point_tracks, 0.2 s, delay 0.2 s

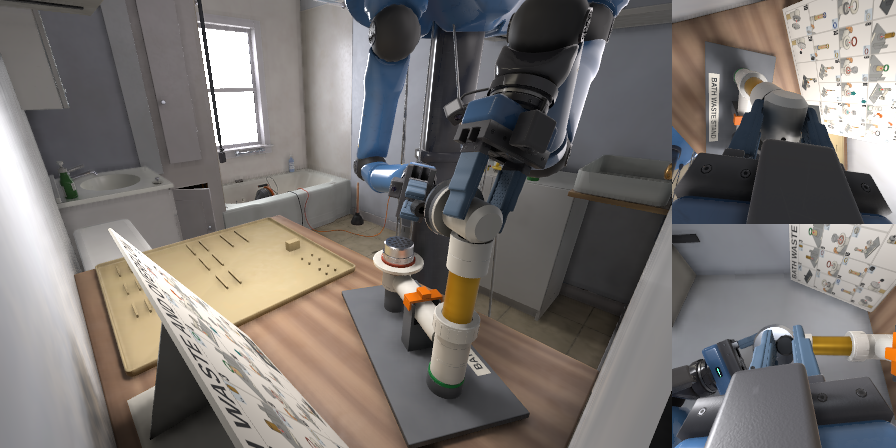R 117 -30 484, -28 29 -91, -17 92 35, 22. L 163 -11 371, -33 94 7, -89 -29 -35, 46. Base. Camera 1268, -1 -92 -39
0: (415.3, 188.3, 0.594)
1: (415.1, 190.2, 0.476)
2: (408.2, 216.4, 0.491)
10: (511.9, 114.6, 0.363)
11: (452.6, 204.9, 0.359)
12: (494.3, 221.8, 0.383)
base: (0.000, 0.000, 0.000)

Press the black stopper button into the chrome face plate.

0: (426.1, 179.9, 0.576)
1: (426.1, 187.0, 0.463)
2: (422.4, 200.2, 0.470)
10: (512.1, 114.0, 0.363)
11: (456.1, 205.7, 0.361)
12: (491.6, 220.2, 0.381)
